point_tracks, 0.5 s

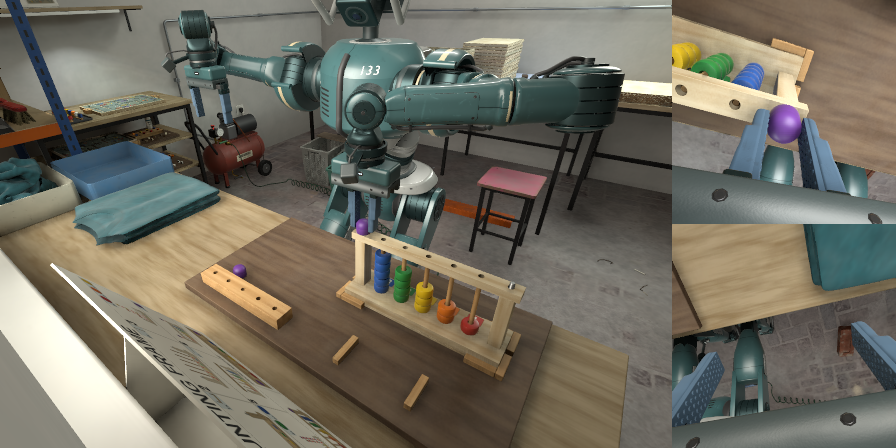R -323 -288 960, 3 85 52, -79 -30 53, 110. L 52 -4 669, 2 85 53, -83 -28 48, 26. Base. Camera 530, -3 -85 -52
0: (202.8, 65.1, 0.897)
1: (228.3, 117.7, 0.925)
2: (198.3, 110.6, 0.994)
10: (364.5, 159.8, 0.606)
11: (352.3, 217.6, 0.680)
12: (374.2, 224.5, 0.658)
base: (0.000, 0.000, 0.000)

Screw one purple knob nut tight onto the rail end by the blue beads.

0: (202.8, 65.0, 0.896)
1: (228.3, 117.6, 0.925)
2: (198.3, 110.6, 0.994)
10: (364.4, 159.6, 0.606)
11: (356.5, 217.3, 0.681)
12: (369.9, 224.9, 0.657)
